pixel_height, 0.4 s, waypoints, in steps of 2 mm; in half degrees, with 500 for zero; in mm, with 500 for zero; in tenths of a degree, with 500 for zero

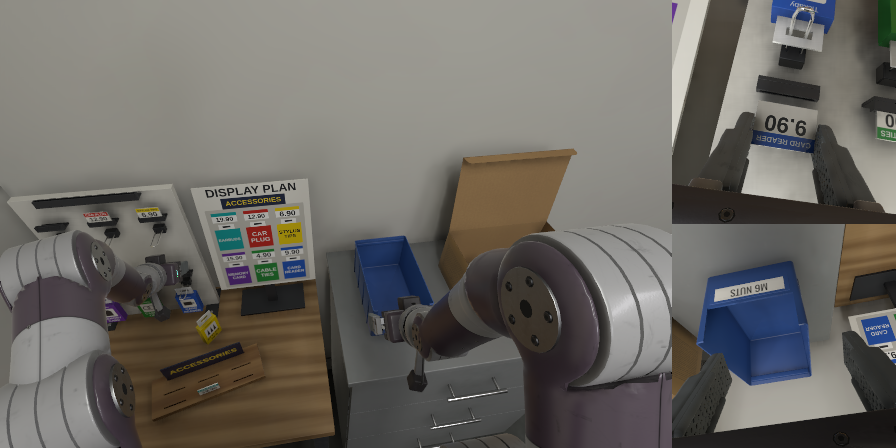R 126 602 367, -9 80 60, -99 0 -14, 94. L -428 677 559, -11 65 75, -99 0 -14, 49. Base. Camera 1651, 0 68 73, 100 0 0

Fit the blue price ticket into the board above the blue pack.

R396316524 L175266481500500499497 B500500500
